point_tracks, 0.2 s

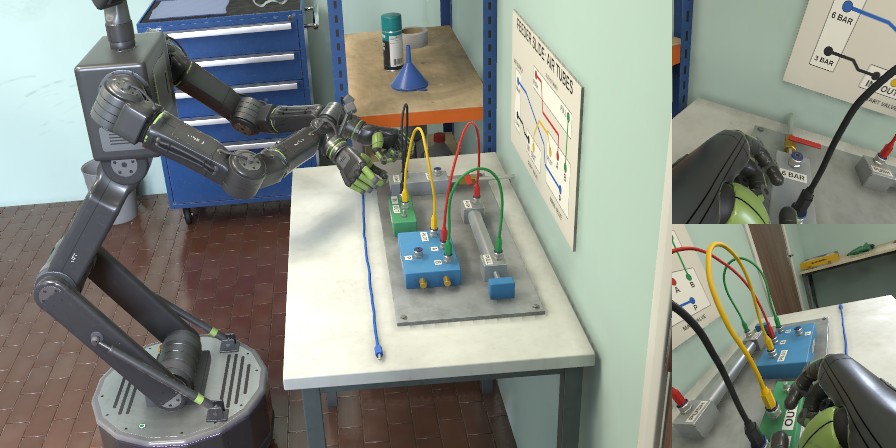R 126 -99 2112, 85 52 12, -9 36 -93, 12, tips 18 28 106, 18 66 108, 6 44 74, -10 40 66, -22 40 59. L 167 -161 2247, 40 82 -42, -91 29 -30, 11, tips 17 -29 106, 17 -66 108, 6 -43 74, -10 -40 66, -21 -39 59. Base. Camera 1802, -8 -89 -46
0: (345.2, 155.9, 2.097)
1: (387.3, 179.9, 2.126)
2: (386.9, 184.0, 2.097)
3: (0.018, 0.028, 0.106)
4: (0.018, 0.066, 0.108)
5: (0.006, 0.044, 0.074)
6: (-0.010, 0.040, 0.066)
7: (-0.022, 0.040, 0.059)
10: (380.1, 124.6, 2.297)
11: (394.5, 162.0, 2.243)
12: (405.1, 158.7, 2.252)
13: (0.017, -0.029, 0.106)
14: (0.017, -0.066, 0.108)
15: (0.006, -0.043, 0.074)
16: (-0.010, -0.040, 0.066)
17: (-0.021, -0.039, 0.059)
base: (0.000, 0.000, 0.000)

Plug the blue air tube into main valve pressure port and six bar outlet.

0: (338.7, 157.1, 2.053)
1: (378.1, 183.9, 2.097)
2: (380.0, 187.0, 2.066)
4: (0.017, 0.066, 0.108)
7: (-0.021, 0.039, 0.059)
10: (375.3, 116.1, 2.300)
11: (388.1, 154.6, 2.250)
12: (399.0, 151.5, 2.258)
13: (0.018, -0.028, 0.106)
15: (0.006, -0.044, 0.074)
17: (-0.021, -0.039, 0.060)
